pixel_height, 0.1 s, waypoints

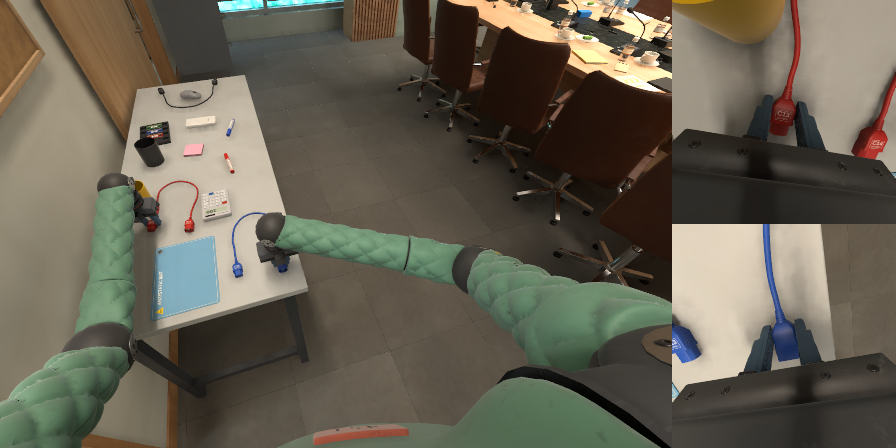R -171 810 530, -6 98 18, 96 0 30, 28. L -637 811 691, -3 98 21, 99 0 12, 28. Base. Camera 827, 0 76 65, 100 0 0

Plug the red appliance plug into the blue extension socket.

R280260016499500500472 L151221016500501500472 B500500500
